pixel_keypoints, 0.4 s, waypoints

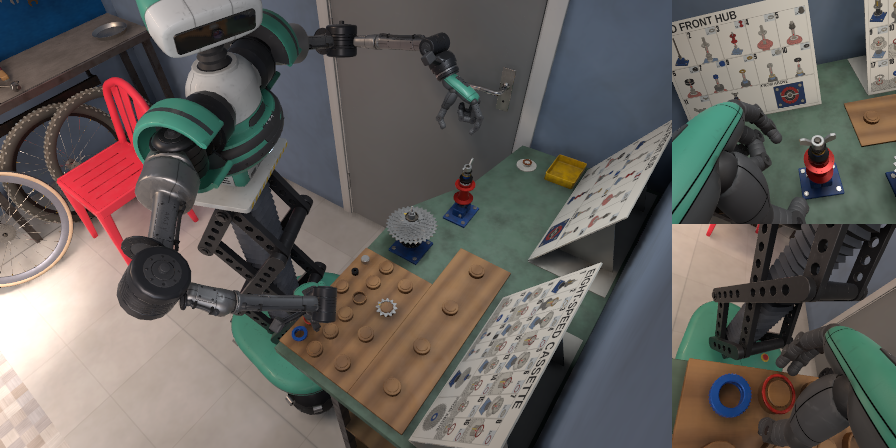R -63 226 1109, 10 66 75, -44 -65 62, 54, tips 15 12 125, 24 81 126, 6 81 125, -10 40 66, -22 39 60. L 319 -249 1184, -10 90 43, -88 -28 38, 40, tips 15 -9 117, 15 -85 118, 6 -43 75, -9 -40 66, -21 -39 60. Base. Camera 995, -10 -66 -74

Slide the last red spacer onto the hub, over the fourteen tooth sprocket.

R467596502480650505470622497t500506500i500493500m500493500r500500500l500500499 L629288500610354499630360501t500499500i500500500m500500500r500500499l500500500 B500500500
